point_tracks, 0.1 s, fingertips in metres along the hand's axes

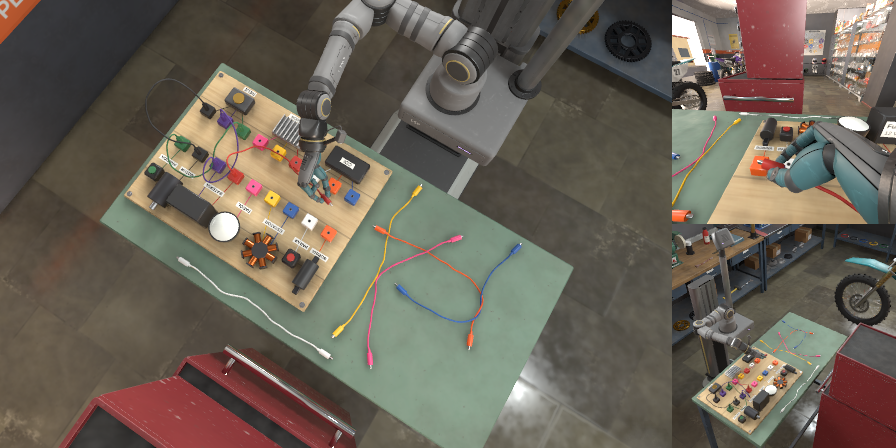R -30 -68 1118, 49 66 57, -72 67 -16, 1, tips 14 30 104, 13 51 105, 5 38 53. Base. Camera 1159, 0 -24 -97
0: (296.7, 158.6, 1.050)
1: (326.1, 192.3, 1.120)
2: (319.7, 198.0, 1.117)
3 thumb: (0.014, 0.030, 0.104)
4 index: (0.013, 0.051, 0.105)
5 middle: (0.005, 0.038, 0.053)
base: (0.000, 0.000, 0.000)

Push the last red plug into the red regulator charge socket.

0: (296.8, 157.8, 1.046)
1: (325.4, 191.2, 1.119)
2: (319.5, 196.6, 1.116)
3 thumb: (0.015, 0.040, 0.101)
4 index: (0.014, 0.041, 0.102)
